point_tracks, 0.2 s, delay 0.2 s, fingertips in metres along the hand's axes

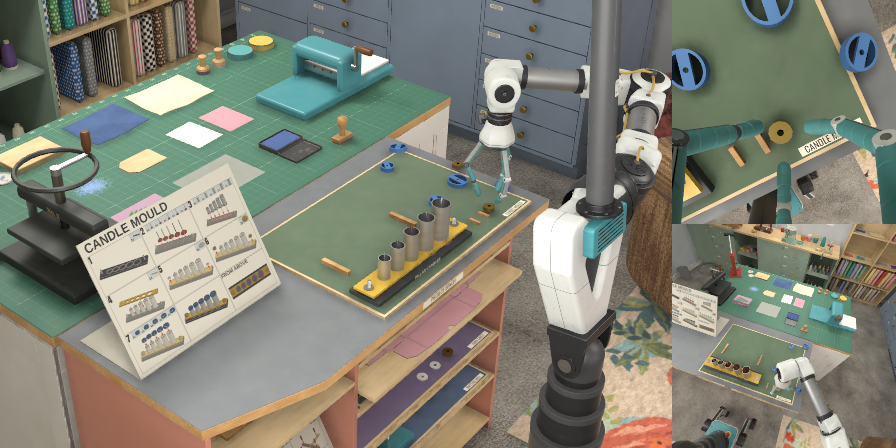R 388 -77 2581, -1 84 55, 99 9 -12, 48, tips 0 -30 200, 26 15 200, -27 15 199. Base. Camera 2275, 1 -83 -55
0: (494.8, 149.9, 2.515)
1: (476.7, 190.8, 2.585)
2: (504.2, 193.1, 2.577)
3 thumb: (0.000, -0.030, 0.200)
4 index: (0.026, 0.015, 0.200)
5 middle: (-0.027, 0.015, 0.199)
base: (0.000, 0.000, 0.000)

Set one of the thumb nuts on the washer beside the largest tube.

0: (492.7, 162.2, 2.531)
1: (478.1, 203.3, 2.598)
2: (498.7, 204.2, 2.595)
3 thumb: (0.000, -0.022, 0.199)
4 index: (0.017, 0.010, 0.199)
5 middle: (-0.019, 0.011, 0.198)
